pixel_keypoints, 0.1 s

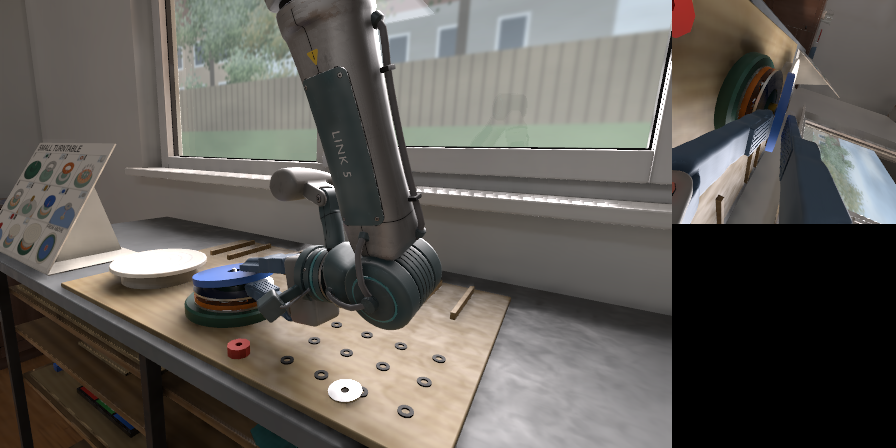R -123 68 519, -73 5 68, -12 -99 -6, 15. Camera 251, 3 -98 -19

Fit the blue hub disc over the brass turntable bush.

R471560493421587493416542496
